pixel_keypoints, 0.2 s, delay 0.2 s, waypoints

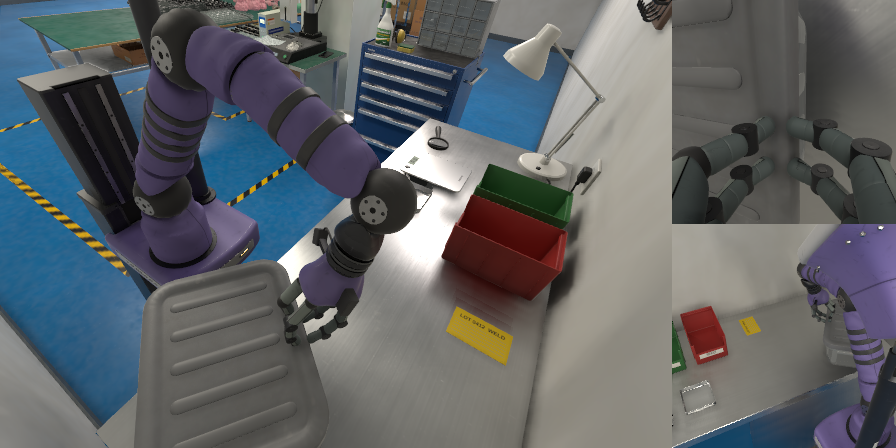R -51 162 492, -42 75 51, 84 11 53, 7, tips 18 -14 147, 18 10 144, -18 10 145, -18 -16 148. Camera 623, 7 -72 -69

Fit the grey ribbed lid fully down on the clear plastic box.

R501579524462654518473654510t500533479i500460470m500459469r500547465
